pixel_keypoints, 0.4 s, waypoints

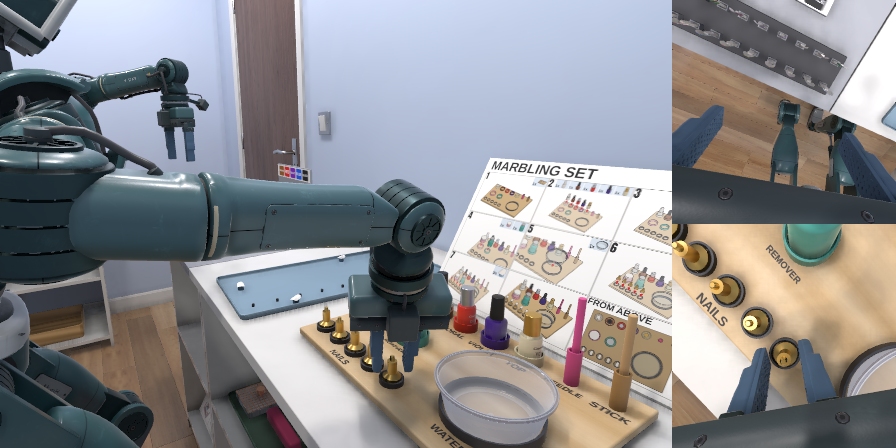R 71 172 518, 1 86 50, 100 -2 2, 28. L -409 -180 1081, 2 97 23, 67 16 -72, 110. Base. Camera 335, -1 -97 -23

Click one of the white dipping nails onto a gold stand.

R533515538511632533548630533 B500500500
